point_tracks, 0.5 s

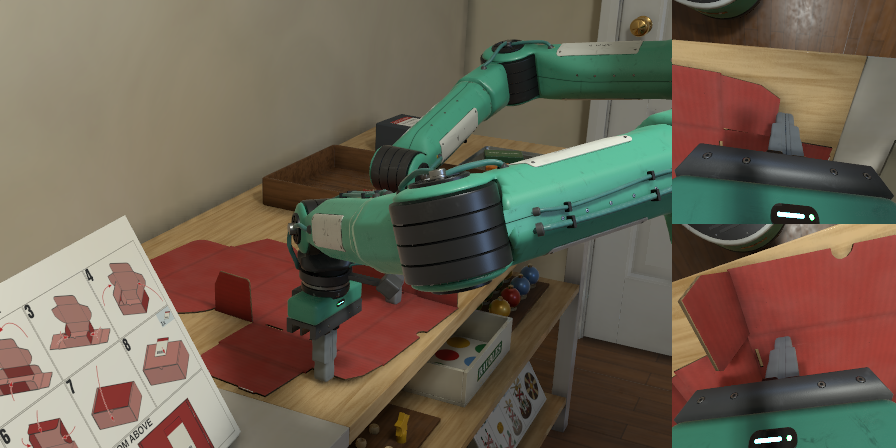R 92 114 1562, -2 94 35, -55 28 -79, 0. L -16 199 1325, -2 94 34, -56 27 -79, 0. Base. Camera 664, 2 -94 -35
0: (395.8, 223.9, 1.520)
1: (395.6, 291.9, 1.570)
2: (389.3, 296.1, 1.554)
10: (324.5, 288.0, 1.285)
11: (319.0, 372.0, 1.317)
12: (327.4, 366.2, 1.333)
base: (0.000, 0.000, 0.000)

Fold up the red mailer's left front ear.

0: (395.5, 229.8, 1.523)
1: (395.2, 297.4, 1.574)
2: (389.0, 301.7, 1.558)
10: (327.7, 264.4, 1.279)
11: (323.9, 348.3, 1.316)
12: (334.3, 340.5, 1.335)
